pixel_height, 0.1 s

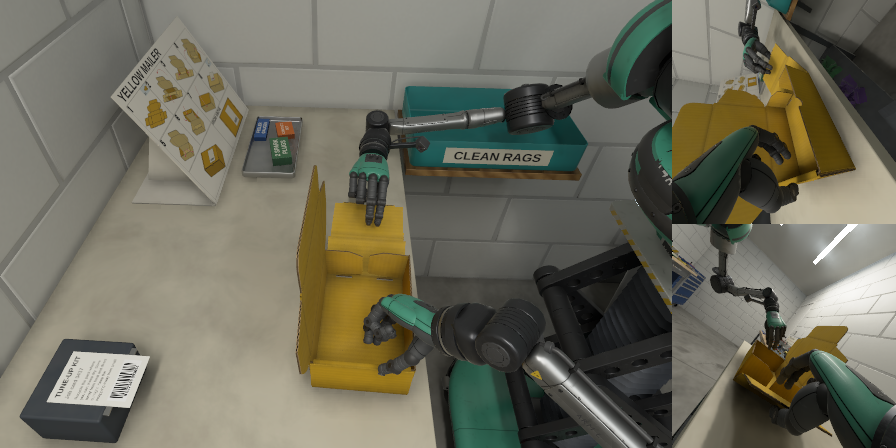R 84 600 641, -10 74 -66, -9 -67 -74, 30, tips 15 24 125, 23 69 125, 6 70 125, -10 40 66, -21 39 60. L 73 579 336, -54 83 -14, 24 -1 -97, 34, tips 15 -22 124, 24 -71 125, 6 -71 125, -10 -40 67, -21 -39 59. Base. Camera 670, 1 69 72, 100 -2 0

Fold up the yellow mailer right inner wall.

R373218069500500500499t500501500m500500500r500500500l501499501 L385345094508475490501t500500500i500500500m500500500r500500500l500500499 B500500500
